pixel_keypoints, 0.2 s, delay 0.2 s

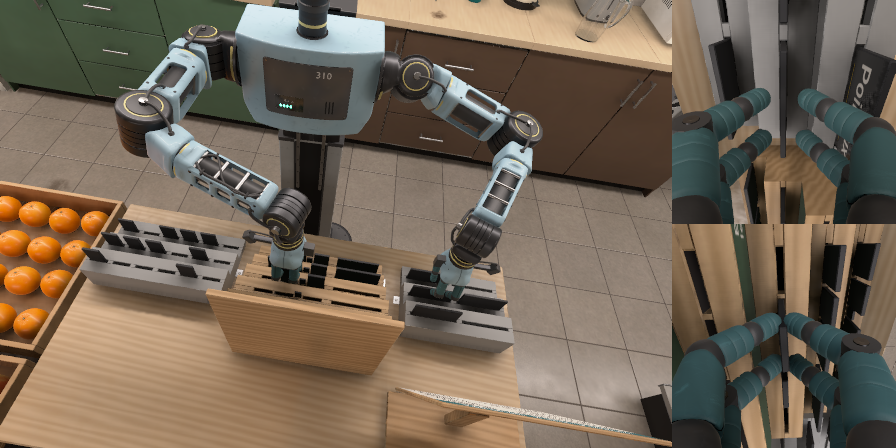R -105 102 841, -9 55 83, 16 -82 55, 0, tips 19 -9 130, 19 7 130, -19 9 130, -19 -7 130. L 257 150 913, -9 57 82, -14 80 -58, 19, tips 19 18 131, 19 -18 131, -19 -18 131, -19 18 131. Base. Camera 1754, 9 -57 -82

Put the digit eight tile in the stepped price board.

R452531512451574513454566508t500510496i500482491m500483492r500517491 L621554500604603498604577502t500501500i500500500m500500500r500500500 B500500500
